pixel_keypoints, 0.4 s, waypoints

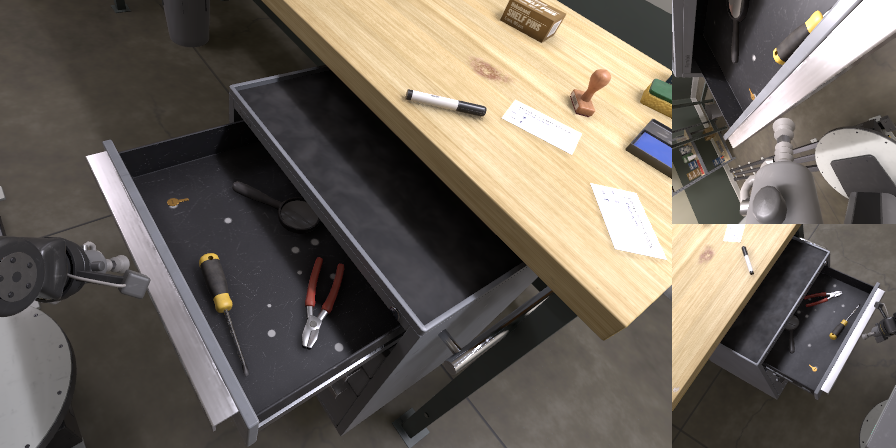R -290 54 577, 14 5 99, 6 100 -6, 40. Camera 651, 18 -61 -77

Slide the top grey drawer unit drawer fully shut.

R199688554288598509289657541
